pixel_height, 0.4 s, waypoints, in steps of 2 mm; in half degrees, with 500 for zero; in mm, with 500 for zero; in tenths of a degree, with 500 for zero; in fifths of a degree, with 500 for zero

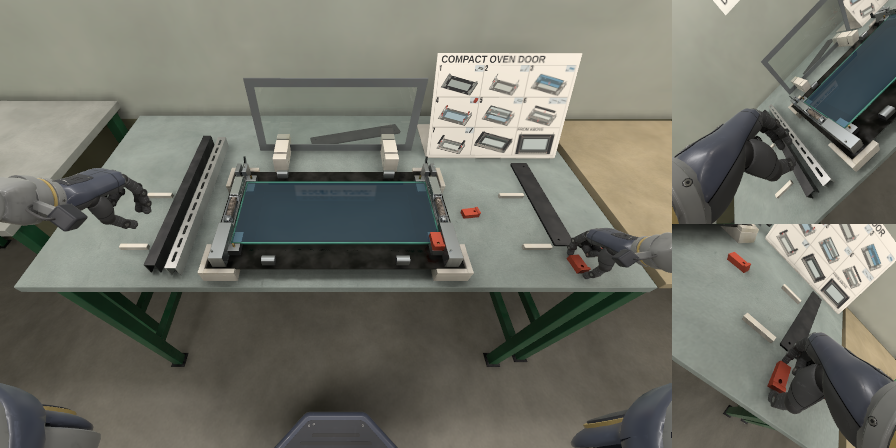R 587 620 379, 0 100 0, -11 0 99, 31, tips 15 14 124, 15 78 125, 7 43 74, -10 40 66, -21 39 60. L -372 424 361, 5 98 17, -25 18 -95, 17, tips 15 -31 125, 23 -63 125, 6 -63 126, -10 -40 66, -21 -40 59. Base. Head 0 51. Camera 1455, 0 78 62, 100 0 0

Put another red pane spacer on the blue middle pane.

R578262416499500500479t500512499i501487498m500500499r500500498l500500498 L135214515500500500499t500501500i500501501m500501499r500500499l500500499 B501500500
